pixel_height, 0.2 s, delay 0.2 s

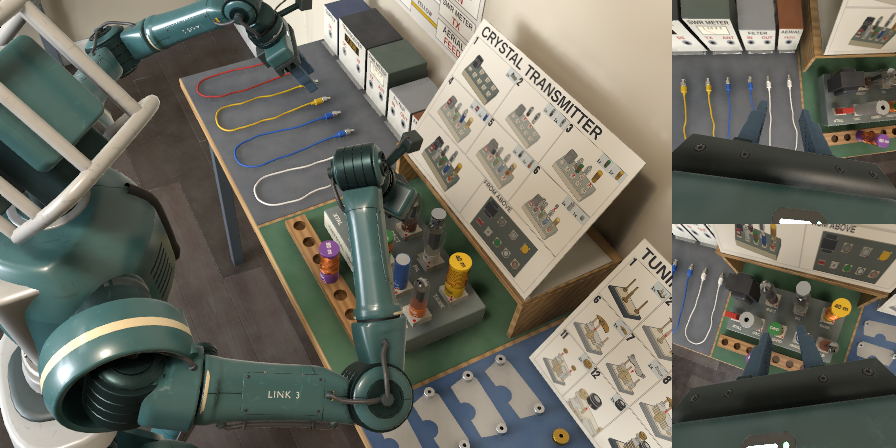R 95 821 732, 31 86 42, 82 -1 -58, 35. L -53 820 1074, 53 85 9, 16 1 -99, 44. Base. Camera 1080, 0 76 65, 100 0 0

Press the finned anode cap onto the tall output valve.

R382210260499500501500 L308076260 B500500500
